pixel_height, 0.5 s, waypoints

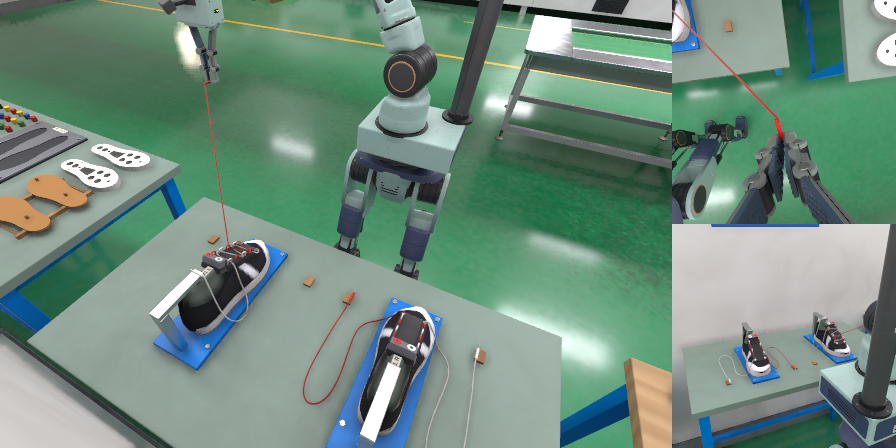R -328 347 907, -5 100 -4, -94 -3 33, 4. Base. Camera 698, 1 71 71, 100 -2 0

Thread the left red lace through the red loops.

R210097318489558488496 B500500500
